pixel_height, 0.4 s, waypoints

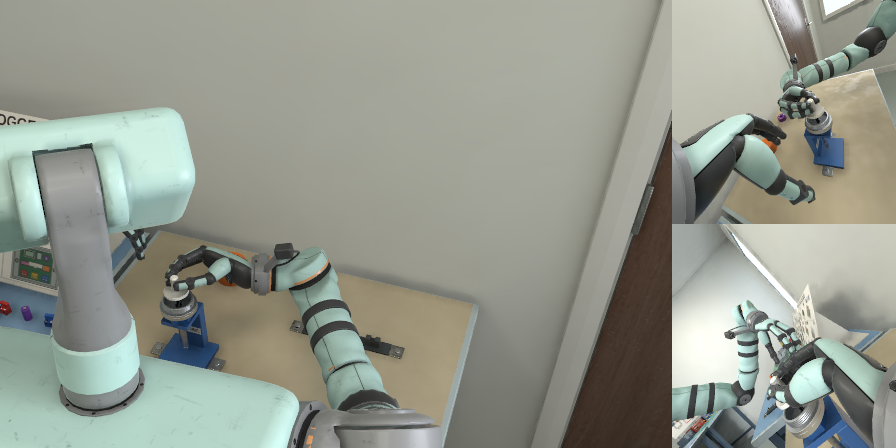R -228 762 803, -75 -6 -66, -66 -6 75, 7, tips 13 28 104, 17 48 105, 4 47 105. L -330 760 842, 18 94 -27, -91 5 -42, 70, tips 13 2 105, 18 -81 105, 4 -81 106. Base. Camera 931, 1 63 78, 100 -1 0

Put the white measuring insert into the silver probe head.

R177290147500500500493t500508498i500495498m500495498 L111260171500500500499i500500500m500500500 B500500500
